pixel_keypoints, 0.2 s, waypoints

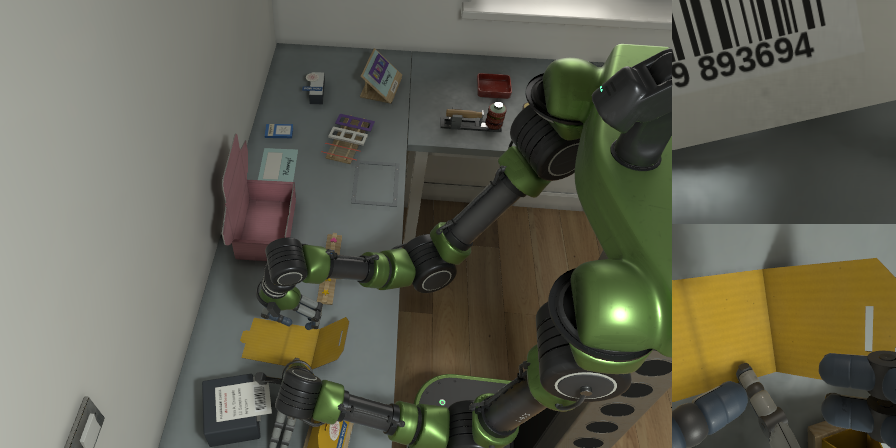R -78 224 1356, 37 64 67, 91 -9 -41, 36, tips 0 -27 129, 12 26 131, -12 26 130. L -110 404 1353, -22 62 75, 15 -74 65, 126, tips 0 102 127, 12 -102 129, -12 -102 129. Base. Camera 1300, -1 -64 -77

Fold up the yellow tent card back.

R442607506454652506476651506t500500500i500500499m500500500 L459734505457728504443818500t500496504i500500500m500500500 B500500500
